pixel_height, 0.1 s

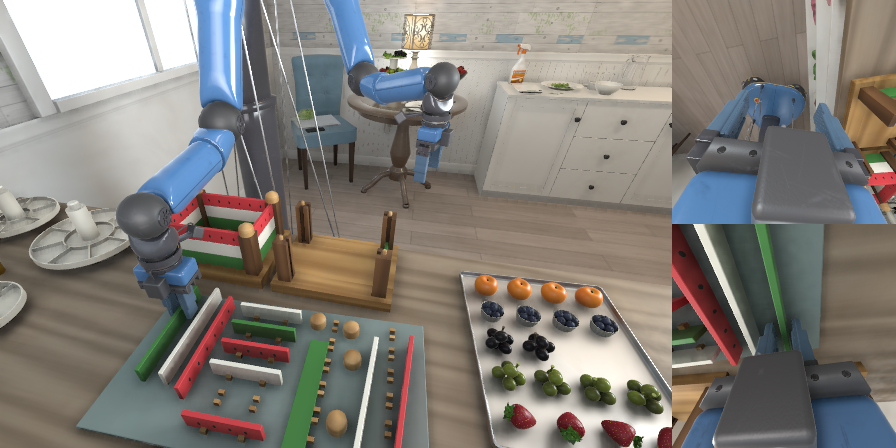R -311 504 433, 0 100 0, -99 0 15, 24. L 240 375 790, 0 100 0, -55 0 -83, 94. Base. Camera 539, 0 57 82, 100 1 0

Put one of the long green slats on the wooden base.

R182308034500500500477 L426169164 B500500500
